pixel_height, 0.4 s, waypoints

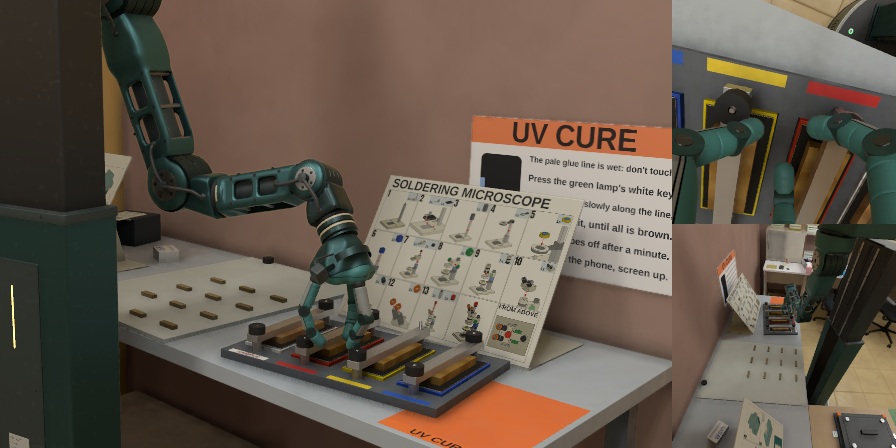R 17 401 1235, 0 100 0, -61 0 79, 42, tips 0 -28 152, 26 15 152, -26 15 153. Base. Camera 467, 0 18 98, 100 -2 0

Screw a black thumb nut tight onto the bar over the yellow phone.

R353344064500500500498t500500500i497498500m502499499 B500500500
